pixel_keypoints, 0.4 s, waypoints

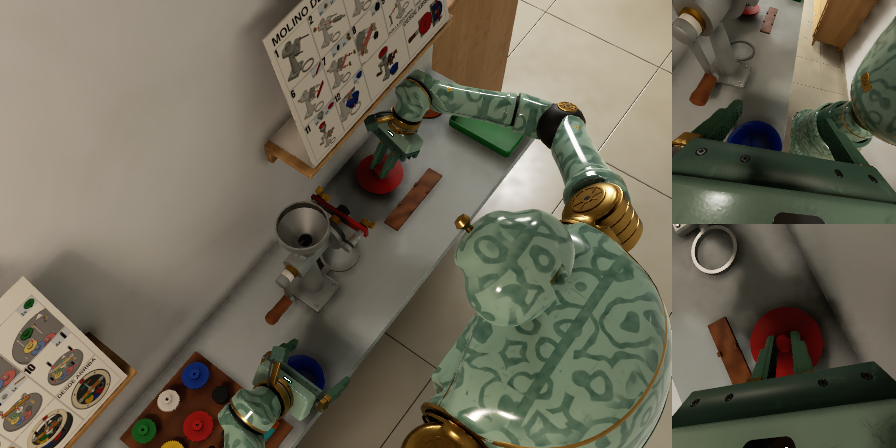R 96 -122 1736, -33 69 64, -61 -68 41, 20. L -34 255 1440, 52 -27 81, 79 51 -34, 110. Base. Camera 2315, -7 -47 -88

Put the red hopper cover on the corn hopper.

R584354467563422472558412467 L442751500 B500500500
